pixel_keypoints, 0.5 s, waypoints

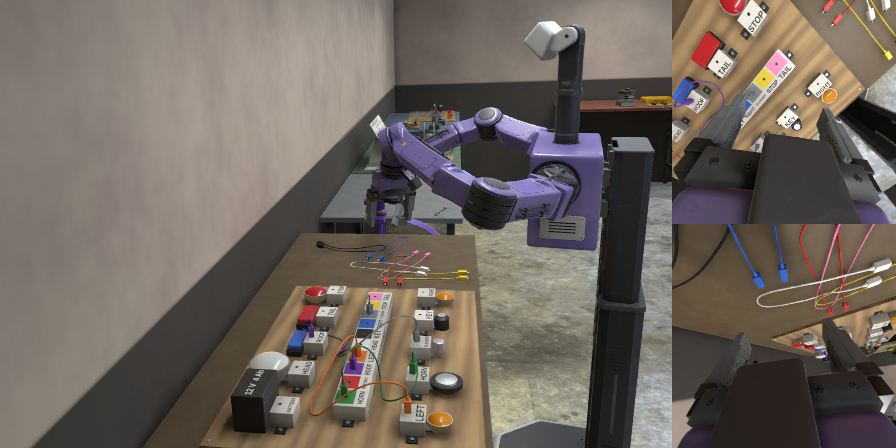R 151 -12 2135, -29 92 -26, 84 12 -54, 94. L 137 -16 1636, -3 88 48, 93 -15 34, 94. Base. Camera 749, -4 -96 -29

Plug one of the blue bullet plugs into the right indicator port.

R559497517538534496552538511 L556426500 B500500500
